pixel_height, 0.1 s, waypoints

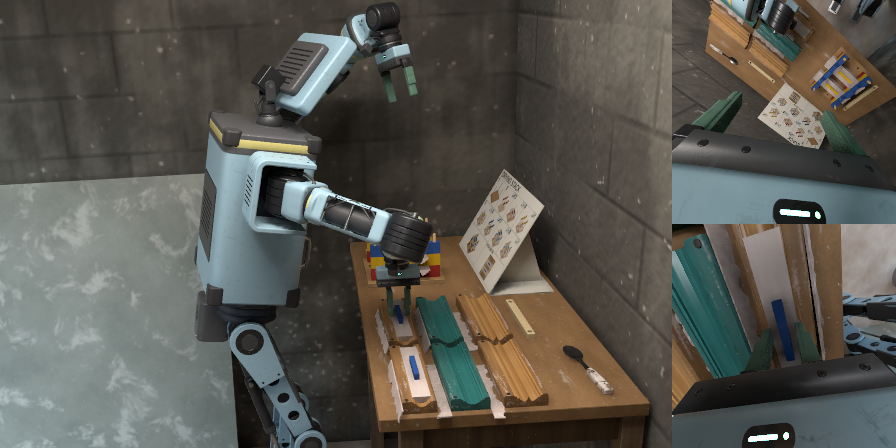R 126 828 1715, 1 99 -15, -100 0 -4, 32. L 162 288 1911, 21 96 -20, -39 26 88, 110. Base. Camera 877, -2 32 95, 100 5 0

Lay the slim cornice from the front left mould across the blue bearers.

R398310049501500501500 L401094588501501501500 B500500500
